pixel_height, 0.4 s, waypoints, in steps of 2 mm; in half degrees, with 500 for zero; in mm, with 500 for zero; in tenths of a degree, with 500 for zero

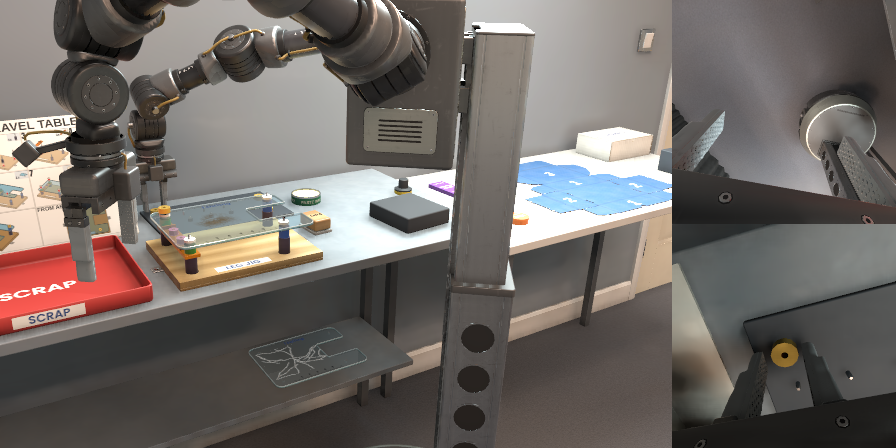R -446 572 1583, 0 100 -1, 87 0 50, 34. L -287 351 791, 0 100 0, 15 0 99, 110. Base. Camera 1453, 1 36 93, 100 -2 0

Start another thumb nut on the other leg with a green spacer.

R155208436500500500500 L108251551 B500500500
